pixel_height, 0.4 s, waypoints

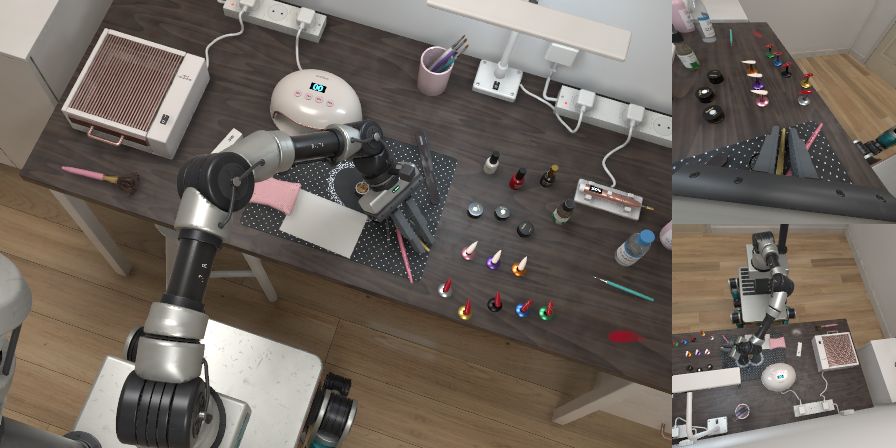R 204 1518 553, 51 69 -51, -71 0 -70, 19. Camera 1537, 1 93 36, 100 -2 0

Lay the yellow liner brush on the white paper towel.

R422240028500500500482
